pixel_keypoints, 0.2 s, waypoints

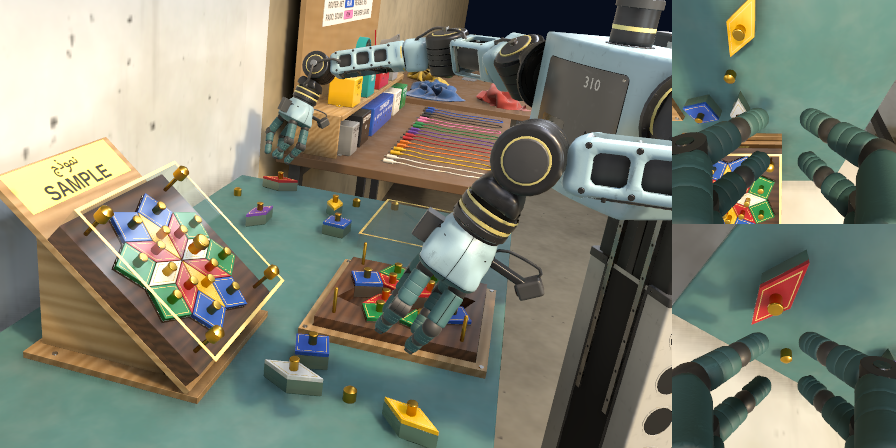R -136 -167 1597, -44 89 8, 55 35 -76, 20, tips 18 -18 131, 19 18 131, -19 18 131, -19 -18 131. L 72 105 720, -50 76 41, -26 32 -91, 21, tips 19 19 131, 19 -19 131, -19 -19 131, -19 19 131. Base. Camera 522, 10 -93 -36

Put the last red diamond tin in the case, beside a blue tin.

R462338508435401511444410507t500499500i500500500m500500500r500500500 L631519500562661497569632503t500500500i500500500m500500500r500500500 B500500500
